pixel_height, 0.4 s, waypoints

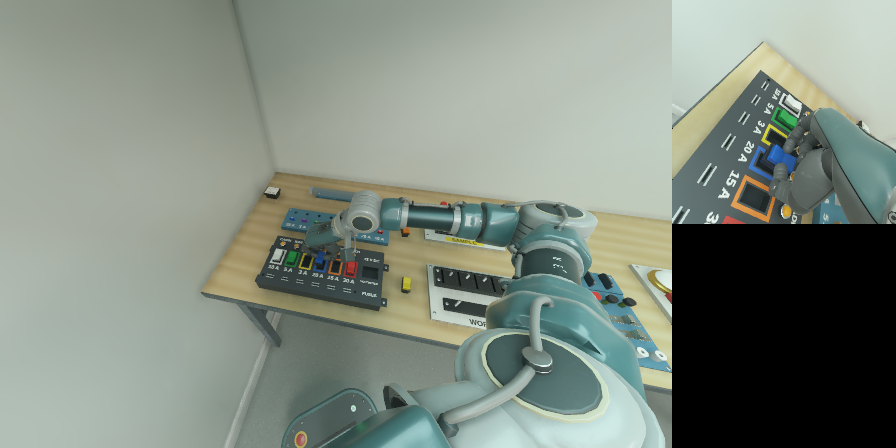R -45 541 345, -1 100 0, -98 -1 21, 6, tips 18 31 107, 18 61 108, 7 45 63, -10 42 56, -22 42 51. Base. Camera 609, 0 75 66, 100 0 0

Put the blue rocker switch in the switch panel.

R319257064500499500494t500511494i502488494m500500500r500500500l501499500 B500500500
